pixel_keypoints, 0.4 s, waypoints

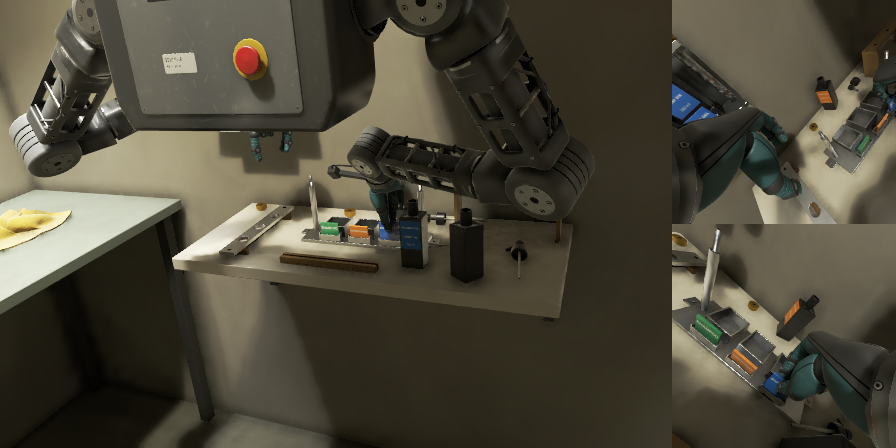R 111 1 1257, 15 91 38, 28 -40 87, 0, tips 14 42 124, 21 55 126, 6 54 125, -10 43 55. L -147 -167 1330, 9 92 39, -68 34 -64, 62, tips 15 -9 125, 23 -86 125, 6 -86 125, -10 -40 66. Base. Camera 545, -10 -92 -38

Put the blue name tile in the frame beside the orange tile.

R549427501551508502553503502t499531483i499482492m499485492r500500500 L428312500423396502447384498t500500500i500500500m500500500r500499500 B500500500
